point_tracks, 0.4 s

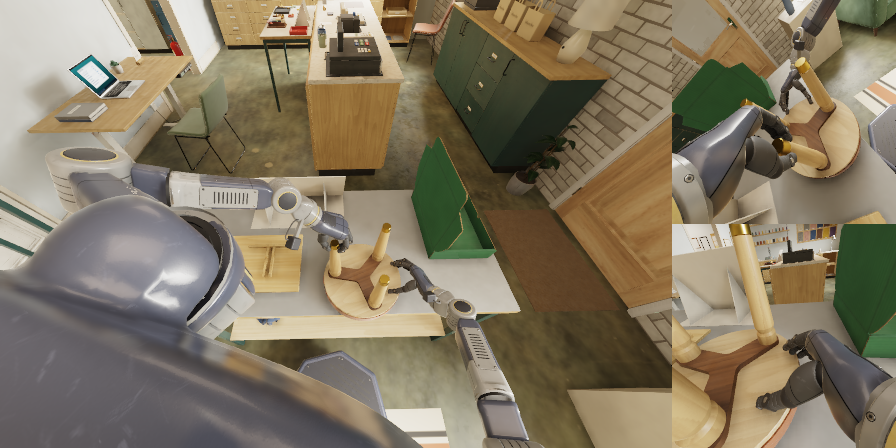R 205 190 792, -68 23 70, 16 -88 45, 86, tips 27 -3 125, 21 98 126, 5 98 125, -13 99 122, -28 99 105. L -4 69 659, 0 58 82, -100 -1 1, 18, tips 18 -30 124, 24 -61 124, 6 -65 125, -10 -41 58, -22 -41 52. Base. Head 32 54. Camera 830, -1 -58 -82
0: (425.6, 274.4, 0.709)
1: (392.3, 292.1, 0.769)
2: (393.7, 262.4, 0.816)
3: (0.027, -0.003, 0.125)
4: (0.021, 0.098, 0.126)
5: (0.005, 0.098, 0.125)
6: (-0.013, 0.099, 0.122)
7: (-0.028, 0.099, 0.105)
10: (333.4, 222.8, 0.561)
11: (327.1, 246.3, 0.659)
12: (340.1, 246.4, 0.659)
13: (0.018, -0.030, 0.124)
14: (0.024, -0.061, 0.124)
15: (0.006, -0.065, 0.125)
16: (-0.010, -0.041, 0.058)
17: (-0.022, -0.041, 0.052)
base: (0.000, 0.000, 0.000)
head: (0.557, 0.941)

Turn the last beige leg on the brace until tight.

0: (424.0, 275.5, 0.713)
1: (391.4, 293.2, 0.774)
2: (392.6, 263.4, 0.821)
3: (0.015, -0.004, 0.125)
4: (0.021, 0.097, 0.126)
5: (0.004, 0.098, 0.125)
6: (-0.012, 0.098, 0.122)
10: (333.4, 222.2, 0.562)
11: (331.2, 243.5, 0.665)
12: (336.9, 248.2, 0.655)
13: (0.014, -0.050, 0.117)
14: (0.022, -0.055, 0.122)
15: (0.006, -0.053, 0.121)
16: (-0.011, -0.042, 0.057)
17: (-0.021, -0.041, 0.052)
base: (0.000, 0.000, -0.001)
